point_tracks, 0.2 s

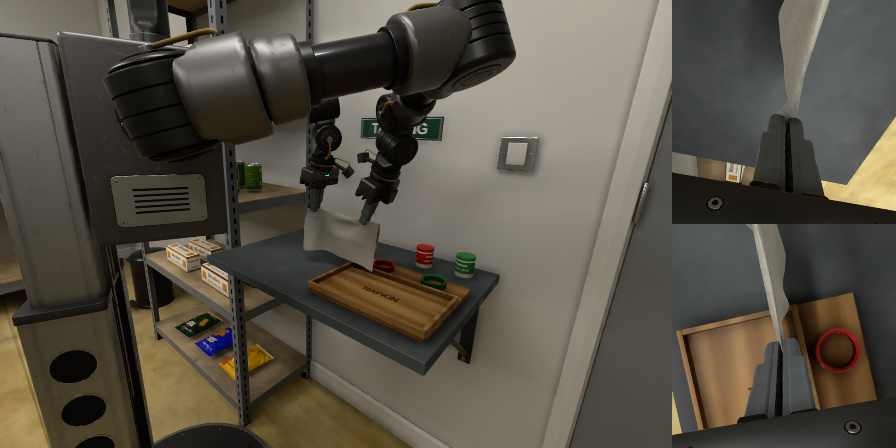R 75 -13 814, -28 78 55, 66 -26 71, 2. L -61 -50 928, -17 89 42, -66 21 -72, 2. Base. Camera 377, 3 -96 -27
0: (381.0, 178.0, 0.748)
1: (361.6, 218.9, 0.807)
2: (366.5, 216.8, 0.822)
10: (320.5, 166.9, 0.878)
11: (311.6, 206.8, 0.920)
12: (316.8, 205.6, 0.936)
base: (0.000, 0.000, 0.000)

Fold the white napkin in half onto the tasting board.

0: (405.4, 182.1, 0.717)
1: (383.9, 224.0, 0.778)
2: (388.3, 221.7, 0.792)
10: (336.0, 168.9, 0.853)
11: (328.3, 210.8, 0.890)
12: (333.6, 209.3, 0.907)
